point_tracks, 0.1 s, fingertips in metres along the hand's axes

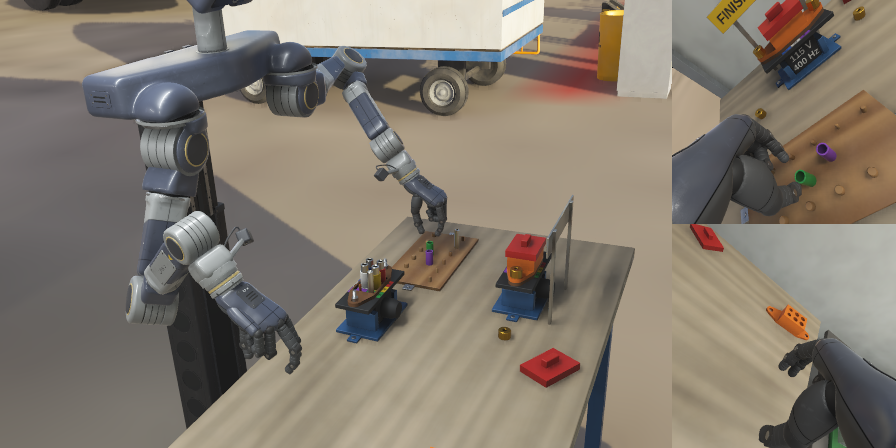R -109 220 1167, 7 91 40, 88 13 -45, 69, tips 15 5 125, 24 88 126, 6 89 126, -10 40 66, -21 39 60. L 235 15 1770, 7 91 40, -88 -13 46, 15, tips 15 -26 125, 15 -68 126, 6 -44 74, -10 -40 66, -21 -39 60. Base. Camera 1668, -7 -91 -40
0: (261.1, 292.8, 1.119)
1: (246.9, 350.4, 1.187)
2: (291.9, 362.2, 1.147)
3 thumb: (0.015, 0.005, 0.125)
4 index: (0.024, 0.088, 0.126)
5 middle: (0.006, 0.089, 0.126)
6 ring: (-0.010, 0.040, 0.066)
7 little: (-0.021, 0.039, 0.060)
10: (427.7, 184.1, 1.722)
11: (422.2, 228.0, 1.778)
12: (435.3, 229.9, 1.762)
13 thumb: (0.015, -0.026, 0.125)
14 index: (0.015, -0.068, 0.126)
15 middle: (0.006, -0.044, 0.074)
16 ring: (-0.010, -0.040, 0.066)
17 little: (-0.021, -0.039, 0.060)
base: (0.000, 0.000, 0.000)

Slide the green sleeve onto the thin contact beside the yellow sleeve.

0: (261.0, 292.9, 1.119)
1: (246.7, 350.5, 1.187)
2: (292.0, 362.4, 1.147)
4 index: (0.024, 0.089, 0.126)
7 little: (-0.022, 0.039, 0.060)
10: (427.8, 188.6, 1.727)
11: (422.4, 232.2, 1.783)
12: (435.5, 234.0, 1.767)
14 index: (0.015, -0.068, 0.125)
16 ring: (-0.010, -0.040, 0.065)
